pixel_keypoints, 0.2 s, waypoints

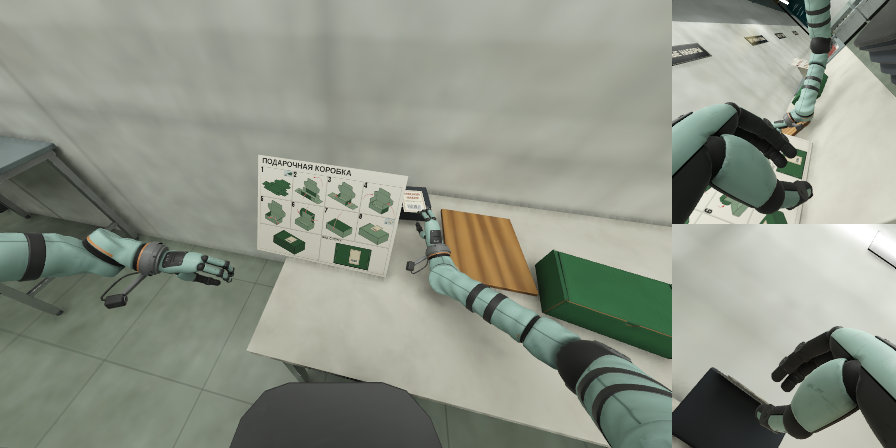R 269 -14 722, -9 -38 92, 7 -92 -38, 24, tips 13 21 104, 18 58 105, 4 58 105. L -251 122 491, 50 55 67, -86 39 32, 24, tips 13 -21 104, 18 -58 105, 4 -58 106. Base. Head 0 43. Camera 1409, 0 -67 -74

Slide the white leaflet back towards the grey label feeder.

R600510518579499517582476513t500499500i500500500m500500500 L331544501379586501393576501t500501501i500500500 B500500500
